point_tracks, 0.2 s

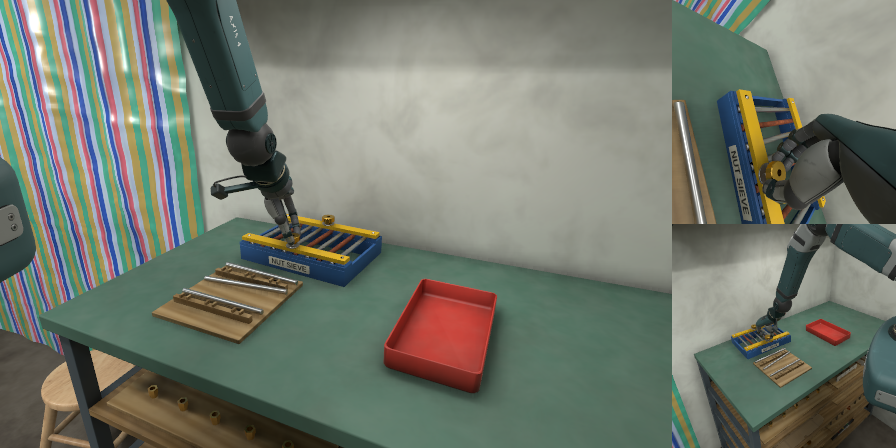R -90 21 831, 29 90 33, 0 -34 94, 22, tips 16 26 124, 24 63 125, 6 63 126. Base. Camera 393, 0 -93 -36
0: (270.4, 177.7, 0.791)
1: (289.6, 237.1, 0.811)
2: (291.6, 229.5, 0.850)
3: (0.016, 0.026, 0.124)
4: (0.024, 0.063, 0.125)
5: (0.006, 0.063, 0.126)
base: (0.000, 0.000, 0.000)

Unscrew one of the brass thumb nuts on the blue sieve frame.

0: (270.1, 175.9, 0.789)
1: (289.7, 234.2, 0.815)
2: (291.1, 229.2, 0.841)
3: (0.016, 0.037, 0.121)
4: (0.023, 0.054, 0.123)
5: (0.006, 0.054, 0.122)
